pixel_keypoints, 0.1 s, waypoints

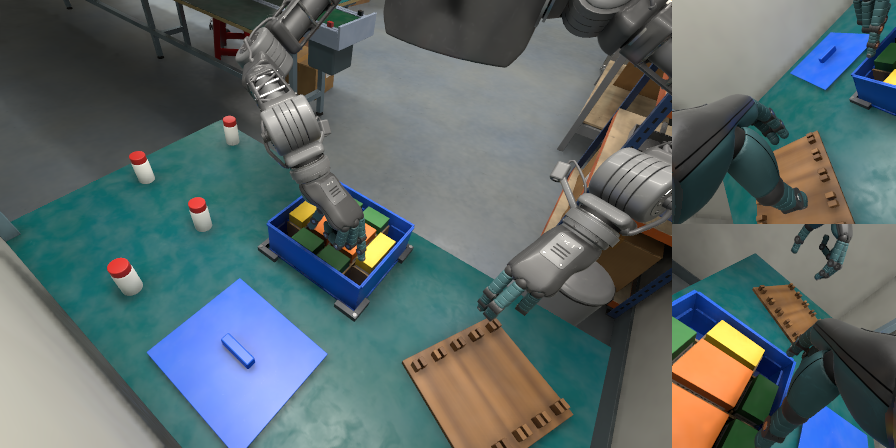R 0 28 639, -12 68 73, 79 51 -35, 69, tips 15 -10 124, 17 104 124, 6 45 84, -10 40 66. L 263 111 537, -8 67 74, 82 -38 43, 70, tips 15 -4 124, 24 -89 126, 7 -89 126, -10 -40 66. Base. Camera 630, 8 -66 -74

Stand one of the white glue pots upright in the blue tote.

R508449501480502503520542499t500498500i500501500m500499491r500500500 L708534499t500500500i500500500m500500500r500500500 B500500500
